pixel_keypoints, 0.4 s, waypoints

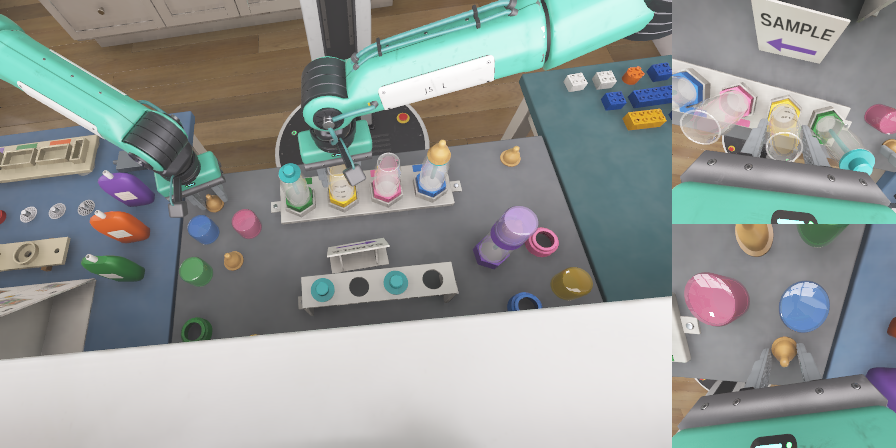R -260 -51 758, 10 38 92, -93 36 -4, 37. L 8 -87 666, 9 40 91, -98 19 1, 47. Base. Camera 672, -9 -38 -92

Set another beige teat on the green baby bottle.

R349420504388457503365469503 L498369507487434505520425506 B500500500
